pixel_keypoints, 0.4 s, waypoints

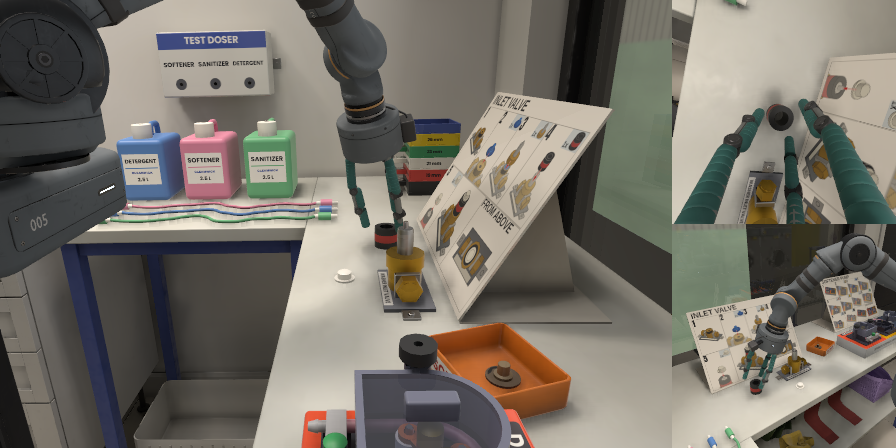R 91 -14 837, 22 79 57, 48 -60 65, 62. Camera 311, -2 -95 -32

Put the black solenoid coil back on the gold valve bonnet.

R537421509543515525552494494
